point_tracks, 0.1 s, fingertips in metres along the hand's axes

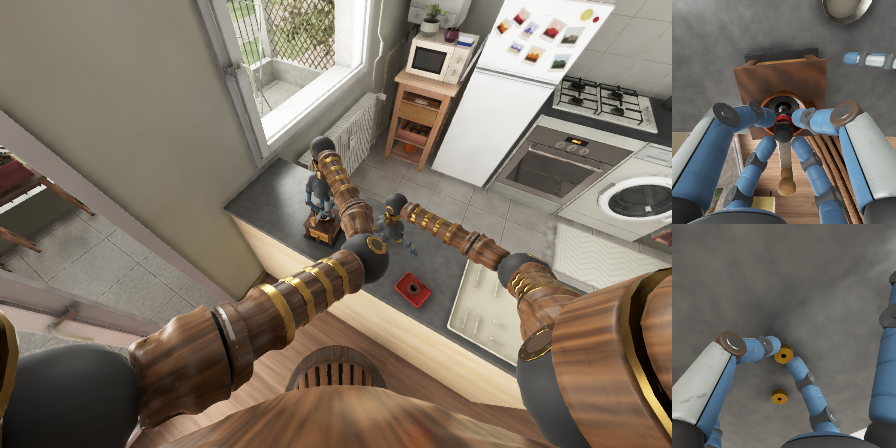R 220 87 1084, 0 56 83, 47 -73 50, 19, tips 0 -20 179, 143 0 160, 0 19 180, -146 0 157. L -50 -74 984, -3 59 80, 97 -19 18, 34, tips 0 27 178, 27 0 178, 0 -27 179, -27 0 179. Base. Camera 1866, 0 -56 -83
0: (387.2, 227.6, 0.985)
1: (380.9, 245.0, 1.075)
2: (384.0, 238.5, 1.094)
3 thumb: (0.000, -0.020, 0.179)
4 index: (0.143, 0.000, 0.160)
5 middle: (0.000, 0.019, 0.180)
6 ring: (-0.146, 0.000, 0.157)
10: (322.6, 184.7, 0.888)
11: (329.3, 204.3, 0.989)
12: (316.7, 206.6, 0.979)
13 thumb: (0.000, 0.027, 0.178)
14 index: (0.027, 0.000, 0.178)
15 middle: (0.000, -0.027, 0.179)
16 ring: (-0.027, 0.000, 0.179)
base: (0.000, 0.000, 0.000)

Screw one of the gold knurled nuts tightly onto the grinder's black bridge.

0: (387.2, 227.7, 0.986)
1: (381.5, 243.8, 1.079)
2: (383.4, 239.9, 1.091)
3 thumb: (0.000, -0.014, 0.176)
4 index: (0.142, 0.000, 0.161)
5 middle: (0.000, 0.010, 0.174)
6 ring: (-0.141, 0.000, 0.161)
10: (322.6, 184.7, 0.888)
11: (329.3, 204.2, 0.989)
12: (316.7, 206.6, 0.980)
15 middle: (0.000, -0.028, 0.179)
16 ring: (-0.028, 0.000, 0.179)
